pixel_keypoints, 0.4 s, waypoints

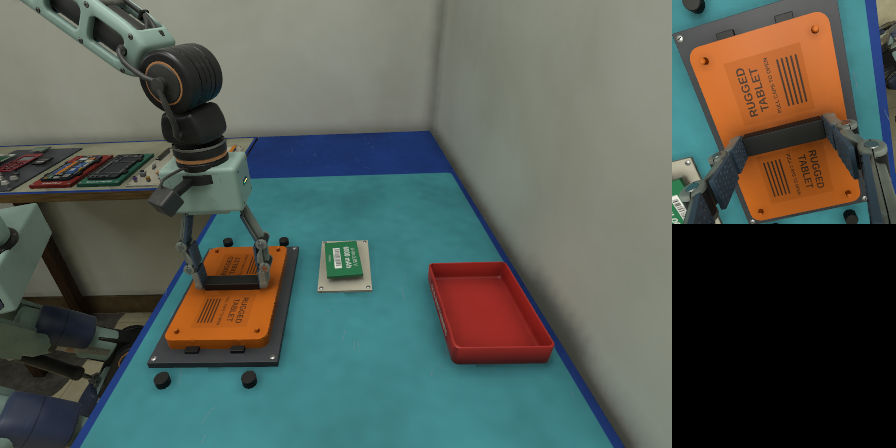R -157 76 570, 5 86 52, -100 4 4, 83. Base. Camera 400, -4 -86 -52

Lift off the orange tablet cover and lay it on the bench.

R375450481424557483362560482
